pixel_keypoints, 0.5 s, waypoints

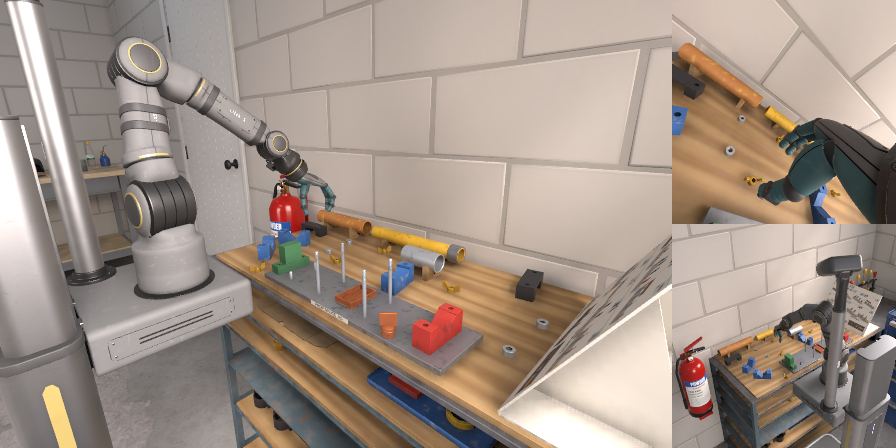R -53 -42 993, 7 94 35, 90 -21 39, 52, tips 12 7 105, 18 72 105, 3 71 106. Base. Camera 411, -4 -96 -28

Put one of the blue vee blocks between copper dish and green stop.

R451437675447496652462485678t500501500i500500500m500500500
